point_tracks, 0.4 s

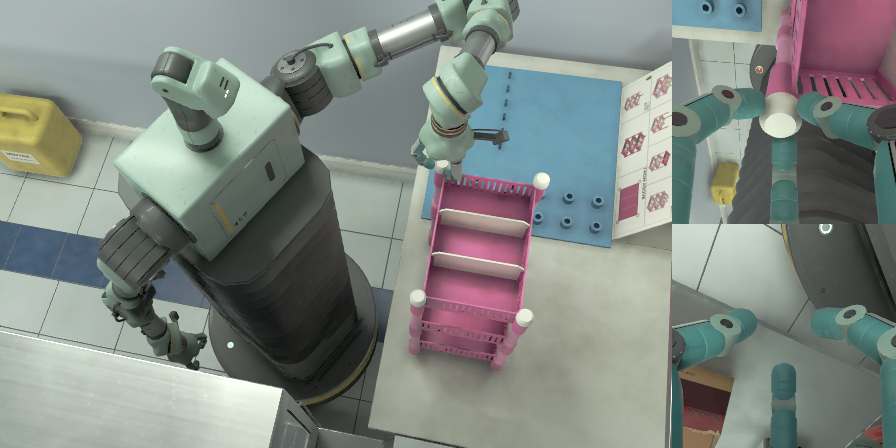R -406 369 2008, 11 32 94, 97 18 -17, 40, tips 0 -28 147, 24 14 147, -24 14 147. L 198 -111 1303, 8 37 92, 38 85 -37, 26, tips 0 18 146, 19 -11 147, -20 -11 147. Base. Camera 2428, -8 -39 -92
0: (179.3, 345.6, 1.895)
1: (182.8, 350.0, 2.013)
2: (202.4, 354.5, 2.002)
3: (0.000, -0.028, 0.147)
4: (0.024, 0.014, 0.147)
5: (-0.024, 0.014, 0.147)
10: (446.7, 131.0, 1.192)
11: (447.6, 173.3, 1.294)
12: (436.9, 153.0, 1.312)
13: (0.000, 0.018, 0.146)
14: (0.019, -0.011, 0.147)
15: (-0.020, -0.011, 0.147)
base: (0.000, 0.000, 0.000)

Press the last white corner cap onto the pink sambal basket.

0: (179.3, 345.6, 1.895)
1: (182.7, 350.1, 2.013)
2: (202.4, 354.5, 2.002)
10: (457.0, 104.9, 1.183)
11: (461.2, 156.9, 1.279)
12: (442.4, 122.4, 1.309)
13: (0.000, 0.037, 0.146)
14: (0.032, -0.019, 0.146)
15: (-0.033, -0.019, 0.146)
